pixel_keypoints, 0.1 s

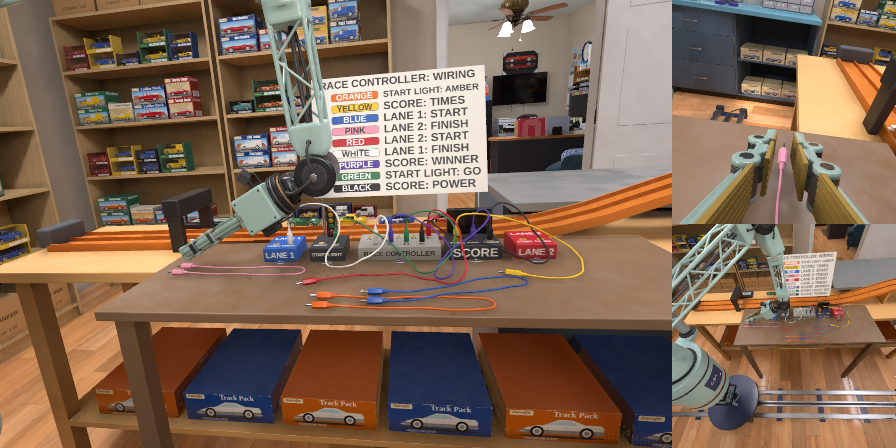R -320 55 892, -84 47 27, 16 -26 95, 20. Base. Camera 303, -7 -97 -25

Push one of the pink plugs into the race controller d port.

R398506505353548506362539506 B500500500
